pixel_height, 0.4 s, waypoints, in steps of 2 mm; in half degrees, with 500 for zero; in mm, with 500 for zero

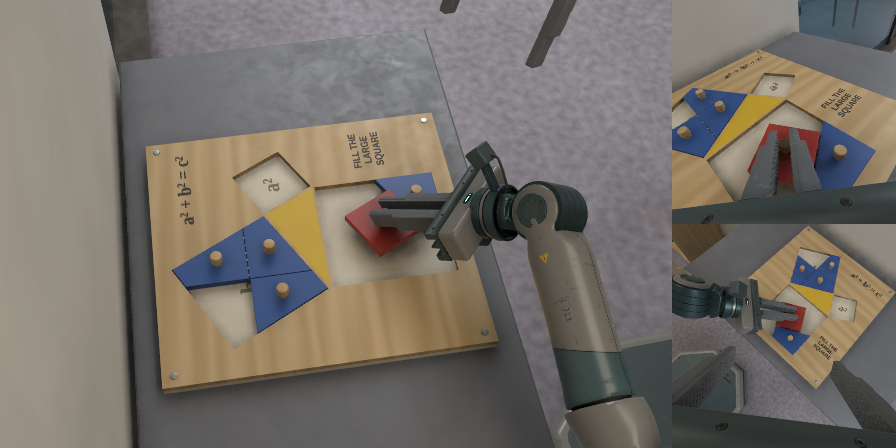R 198 872 939, -29 90 -32, -70 3 71, 128. L 72 1103 831, -71 56 42, 51 0 86, 14. Camera 1955, 0 81 59, 100 0 0

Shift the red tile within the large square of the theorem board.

R491028542500500500500 L384215421500500500486
